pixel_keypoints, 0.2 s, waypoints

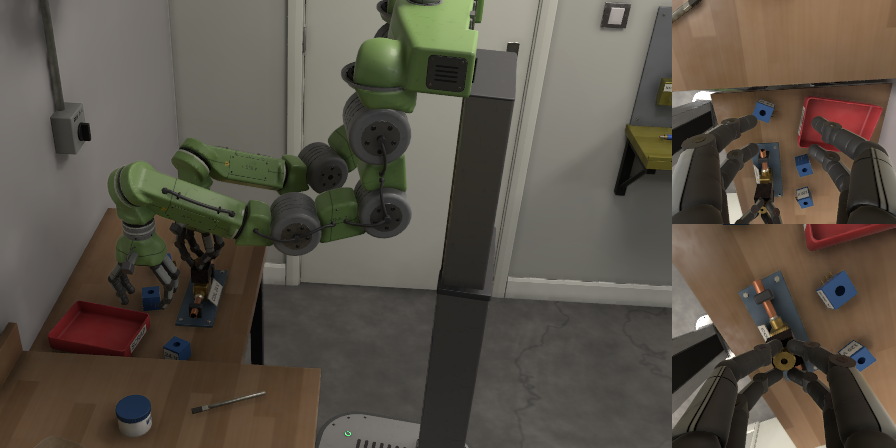R -305 78 1839, -4 85 53, -90 -26 35, 4, tips 18 -9 147, 18 11 146, -18 11 146, -18 -9 147. L -377 142 1621, -4 84 54, -99 -10 9, 60, tips 18 38 147, 18 -38 147, -18 -38 147, -18 38 147. Base. Camera 1164, 4 -85 -53

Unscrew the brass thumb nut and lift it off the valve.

R362483500368551501361549499t500499499i500495500m500495500r500505500 L306530500290601500331608500t500500500i500499500m500499500r500500500 B500500500
